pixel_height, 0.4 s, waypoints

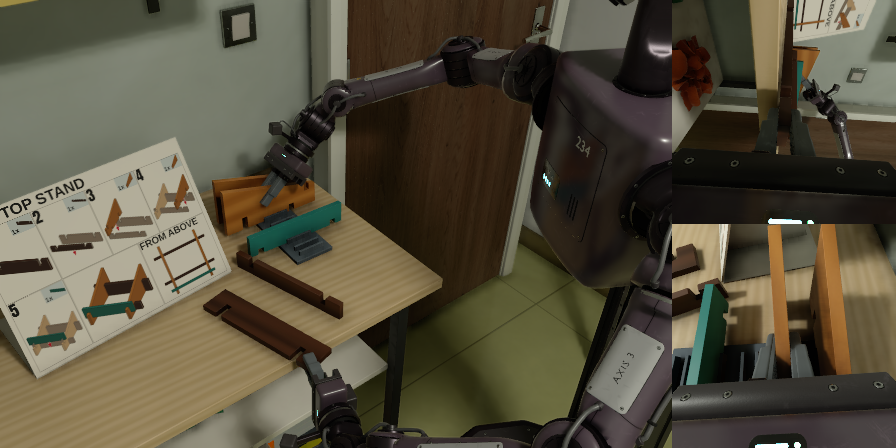R -162 835 1232, -59 68 -44, -60 0 80, 12. L -43 895 792, -36 2 93, 1 -100 3, 12. Base. Camera 904, 0 59 81, 100 0 0

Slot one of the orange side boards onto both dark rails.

R263197069500500500488 L307354027480500515488 B500500500
